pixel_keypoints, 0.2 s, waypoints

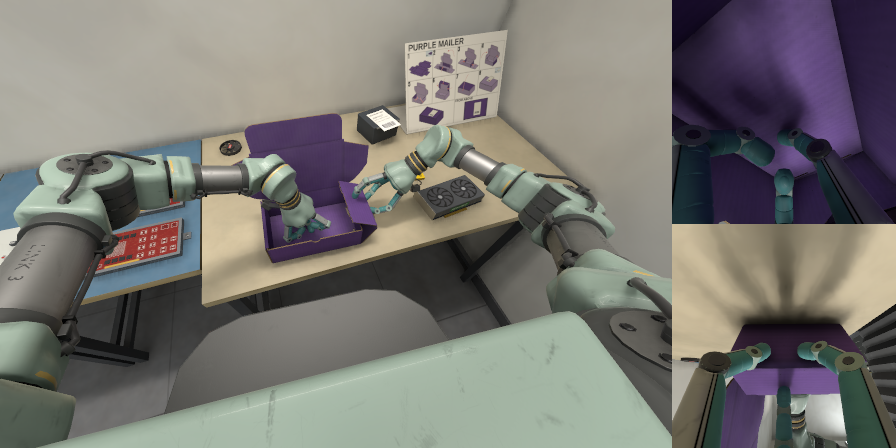R 90 -67 722, -70 54 46, -12 55 -83, 52, tips 0 -26 147, 23 13 147, -43 25 146. L -72 16 730, 25 49 84, -23 -81 54, 10, tips 0 0 146, 16 -10 109, -17 -9 108. Base. Head -13 55. Camera 628, 0 -57 -82

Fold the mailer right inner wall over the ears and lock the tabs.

R544417447522453485518476484i500500500m499501500 L458476509473502511475518504t500511506i500500501m500499500 B500500500 E501500
